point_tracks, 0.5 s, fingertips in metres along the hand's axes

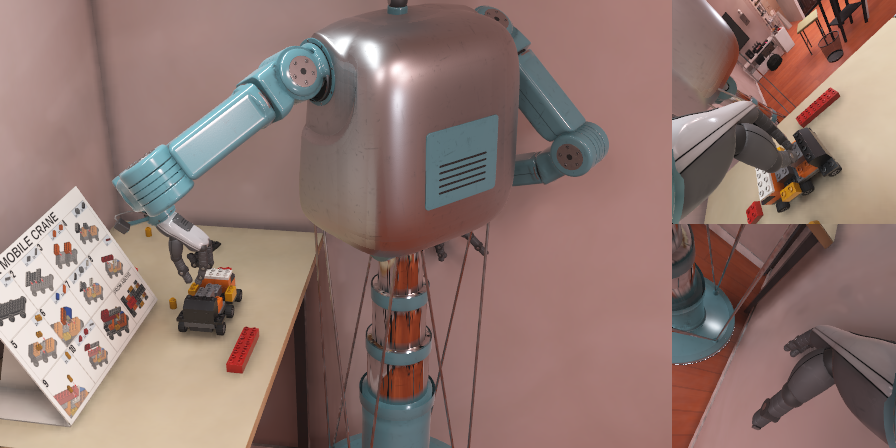R 306 72 2061, 42 83 37, -77 11 62, 96, tips 15 -12 123, 21 106 124, 4 106 125. L -287 108 1714, 1 89 46, -99 -7 15, 0, tips 15 -37 124, 16 -57 126, 6 -44 74. Base. Camera 982, -1 -89 -45
0: (442.9, 211.1, 2.017)
1: (482.4, 250.3, 2.025)
2: (440.9, 254.7, 2.097)
3 thumb: (0.015, -0.012, 0.123)
4 index: (0.021, 0.106, 0.124)
5 middle: (0.004, 0.106, 0.125)
10: (187.1, 223.8, 1.659)
11: (187.6, 276.4, 1.716)
12: (197.2, 277.1, 1.713)
13 thumb: (0.015, -0.037, 0.124)
14 index: (0.016, -0.057, 0.126)
15 middle: (0.006, -0.044, 0.074)
base: (0.000, 0.000, 0.000)

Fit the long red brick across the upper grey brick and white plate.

0: (442.8, 211.0, 2.017)
1: (482.3, 250.3, 2.025)
2: (440.8, 254.7, 2.097)
10: (199.6, 220.3, 1.630)
11: (194.0, 273.8, 1.687)
12: (214.9, 275.5, 1.680)
13 thumb: (0.015, -0.018, 0.124)
14 index: (0.015, -0.075, 0.126)
15 middle: (0.007, -0.044, 0.075)
